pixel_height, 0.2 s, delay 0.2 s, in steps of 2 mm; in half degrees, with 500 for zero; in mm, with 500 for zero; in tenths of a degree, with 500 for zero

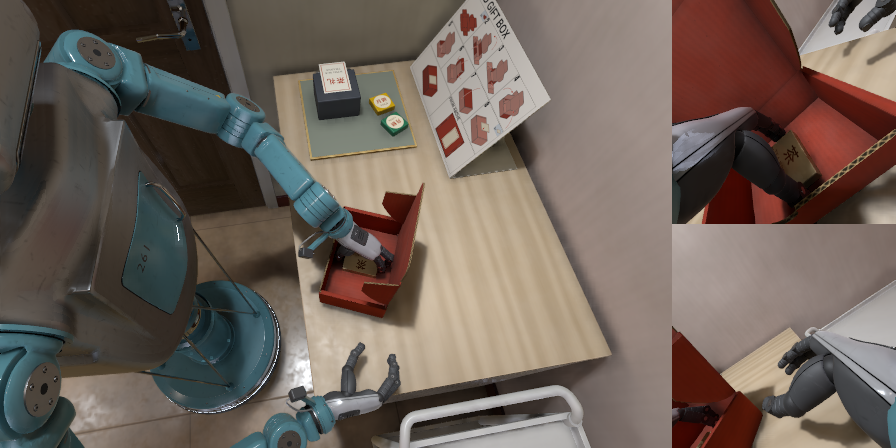R 83 811 116, 36 25 90, 93 0 -37, 48, tips 15 15 125, 22 78 126, 4 79 126. L 63 858 333, 0 100 -1, -97 0 26, 91, tips 15 6 124, 21 -99 126, 4 -100 126. Base. Camera 1704, 0 89 45, 100 -1 0

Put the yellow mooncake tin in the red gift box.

R374355446t500500499i500501500m500500500 L358244460500499500499t500499500i500500500m500500500
